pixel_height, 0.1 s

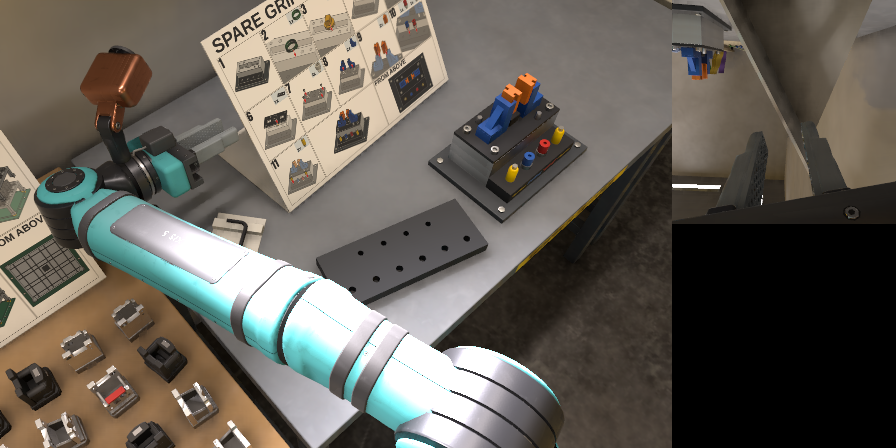R -162 663 585, 73 12 67, -67 29 68, 30. Camera 823, 0 84 54, 100 0 0

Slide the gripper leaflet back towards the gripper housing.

R219133160516502514500
